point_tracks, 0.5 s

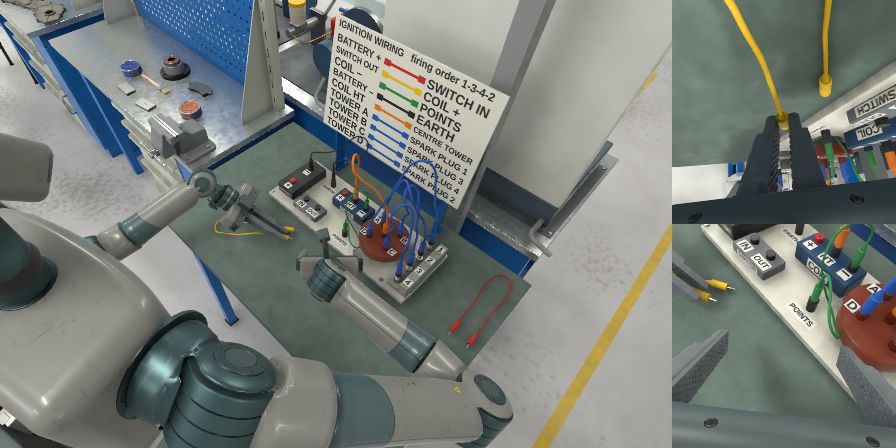R -16 80 1071, -1 -13 99, 100 1 1, 120. L -158 29 1180, 75 54 37, 27 -77 57, 11. Base. Camera 1005, 1 -61 -80
0: (328.6, 264.1, 0.952)
1: (302.3, 253.4, 1.071)
2: (355.6, 253.7, 1.072)
10: (245.5, 210.2, 1.135)
11: (282.1, 228.9, 1.188)
12: (278.4, 237.4, 1.171)
base: (0.000, 0.000, 0.000)

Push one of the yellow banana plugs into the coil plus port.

0: (328.6, 264.2, 0.952)
1: (302.3, 253.4, 1.070)
2: (355.6, 253.7, 1.072)
10: (231.1, 173.2, 0.995)
11: (272.6, 197.5, 1.046)
12: (268.6, 204.1, 1.040)
